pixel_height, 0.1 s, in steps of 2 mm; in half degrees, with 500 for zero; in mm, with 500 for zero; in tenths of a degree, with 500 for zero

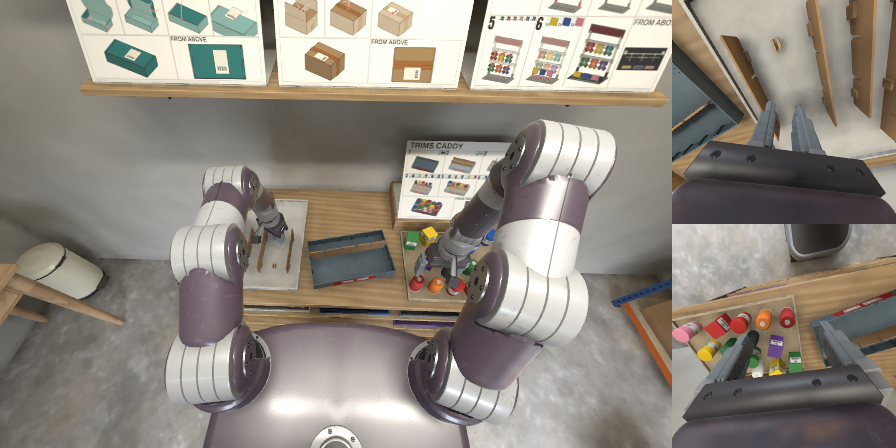R 289 706 318, 0 100 0, -100 0 4, 94. L -217 843 514, 3 100 3, -84 1 54, 26. Base. Camera 1753, 0 82 57, 100 0 0

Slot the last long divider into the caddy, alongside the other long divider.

R435270524500500500500 L263236455500481501500
